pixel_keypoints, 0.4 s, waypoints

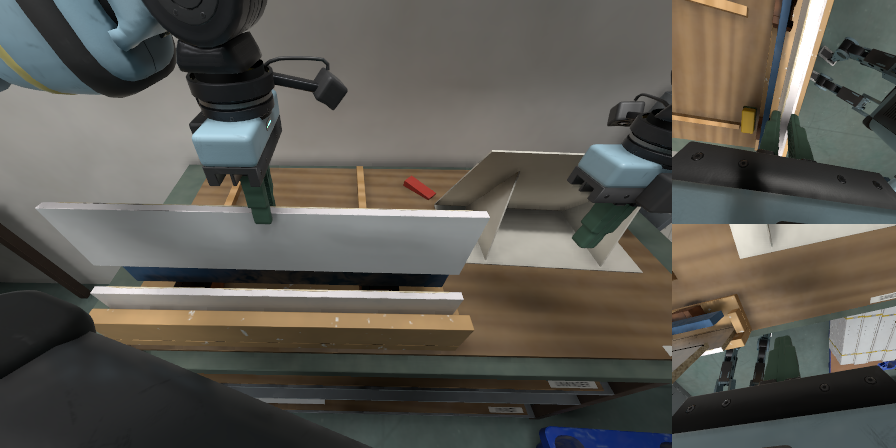R 335 17 358, 0 74 67, 100 1 -1, 0. L -88 -19 330, 0 72 70, -3 70 -72, 12. Base. Head 18 47. Camera 1320, 0 -68 -73

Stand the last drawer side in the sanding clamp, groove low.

R820395500739518500758518500 L417424653434544629437526599 B500500500
